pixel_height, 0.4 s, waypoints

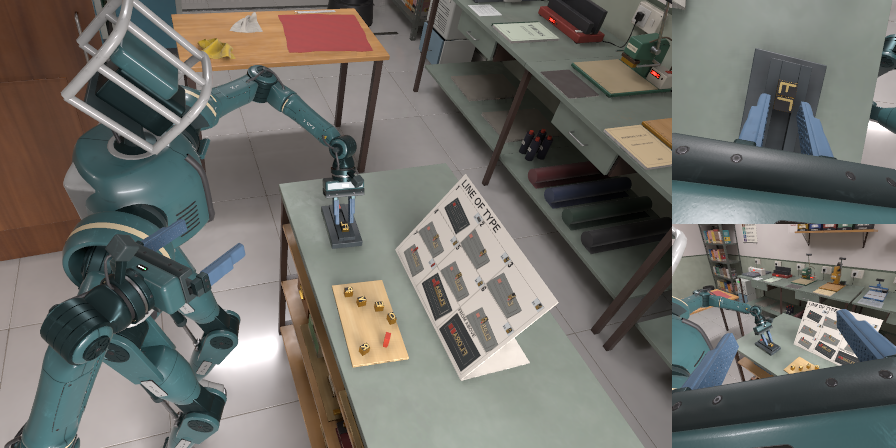R -138 559 508, 57 7 82, 81 -22 -55, 110. L 118 1029 1053, 10 90 -42, -98 1 -22, 31. Base. Camera 1083, 7 71 71, 100 -9 0

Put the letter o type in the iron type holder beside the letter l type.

R205239525 L350224081500468500500 B500500500
